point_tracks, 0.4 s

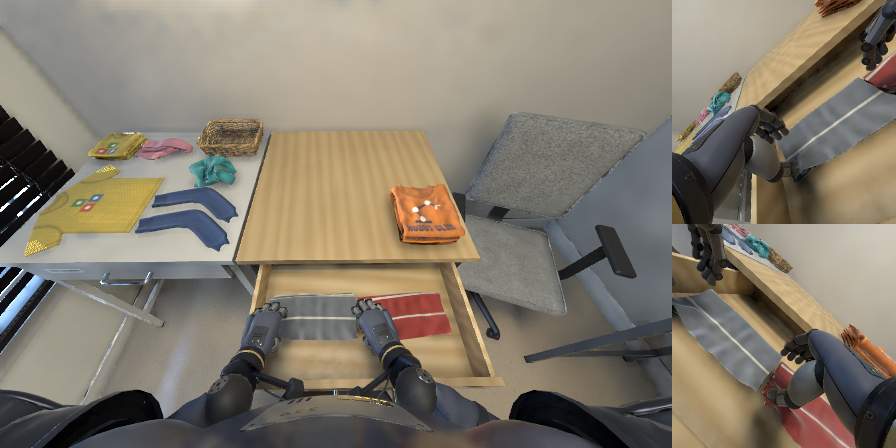R 66 266 614, -15 34 93, -30 -91 28, 57, tips 15 11 124, 21 83 125, 4 83 125, -13 83 122, -27 86 109. L -143 264 595, 3 38 92, -9 92 -38, 42, tips 15 -18 125, 21 -75 125, 4 -75 126, -13 -76 121, -28 -78 109. Base. Head 0 52. Camera 1407, 0 -61 -79
0: (373.9, 327.7, 0.502)
1: (365.1, 339.4, 0.603)
2: (355.3, 309.2, 0.625)
3: (0.015, 0.011, 0.124)
4: (0.021, 0.083, 0.125)
5: (0.004, 0.083, 0.125)
6: (-0.013, 0.083, 0.122)
7: (-0.027, 0.086, 0.109)
10: (264.4, 328.1, 0.484)
11: (276.9, 340.0, 0.583)
12: (281.2, 313.4, 0.607)
13: (0.015, -0.018, 0.125)
14: (0.021, -0.075, 0.125)
15: (0.004, -0.075, 0.126)
16: (-0.013, -0.076, 0.121)
17: (-0.028, -0.078, 0.109)
base: (0.000, 0.000, 0.000)
head: (0.001, 0.909)

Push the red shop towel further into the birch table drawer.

0: (375.0, 327.3, 0.502)
1: (366.0, 338.9, 0.603)
2: (356.3, 308.5, 0.625)
6: (-0.012, 0.084, 0.122)
10: (264.4, 328.1, 0.483)
11: (276.8, 339.7, 0.582)
12: (281.2, 312.9, 0.606)
head: (-0.001, 0.908)
